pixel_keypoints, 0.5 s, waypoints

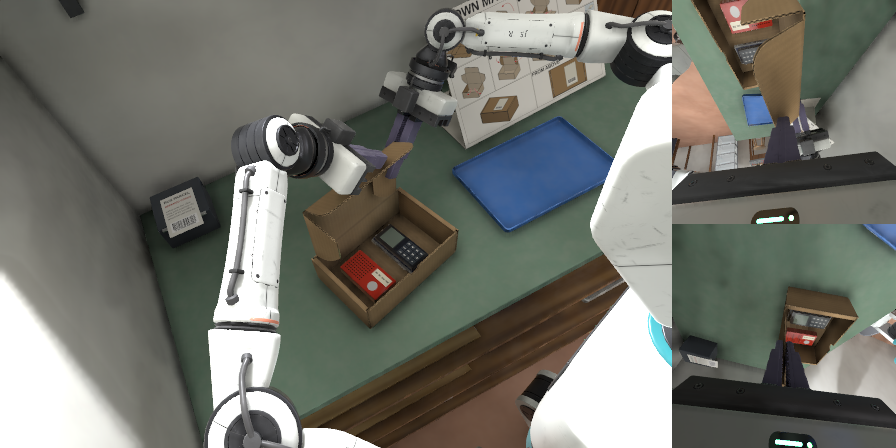R 101 -103 874, -29 82 50, 67 55 -51, 6. L 65 -104 741, 56 -6 82, -67 -61 41, 0. Base. Camera 833, -15 -56 -81

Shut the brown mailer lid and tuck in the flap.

R574328502547413501554421504 L502420541542424532552436527 B500500500
